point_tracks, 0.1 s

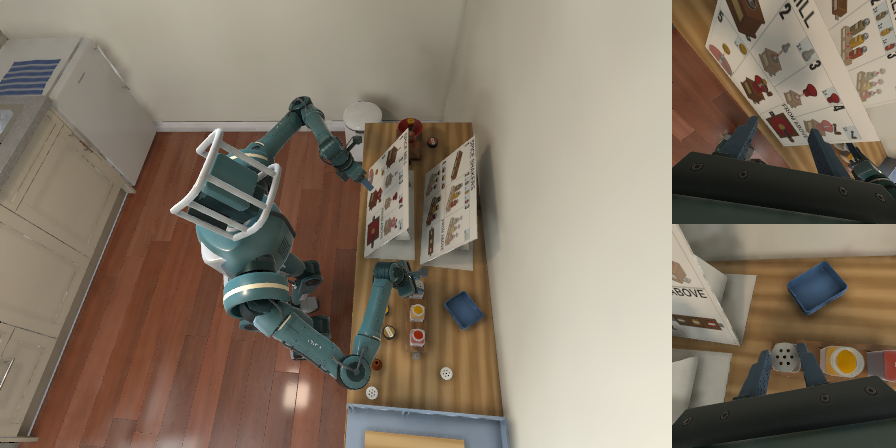R 277 205 1297, 61 30 74, 18 85 -50, 37. L 93 -145 1317, 52 41 75, 53 53 -66, 70. Base. Camera 2192, -10 -48 -87
0: (399.7, 276.5, 1.208)
1: (414.5, 275.7, 1.311)
2: (419.4, 291.4, 1.282)
10: (344.6, 162.5, 1.226)
11: (369.8, 187.0, 1.287)
12: (354.7, 175.0, 1.346)
base: (0.000, 0.000, 0.000)

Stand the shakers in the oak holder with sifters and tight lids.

0: (400.3, 276.4, 1.209)
1: (413.8, 273.6, 1.316)
2: (420.2, 293.8, 1.279)
10: (345.3, 162.4, 1.227)
11: (370.3, 187.0, 1.287)
12: (355.2, 175.0, 1.346)
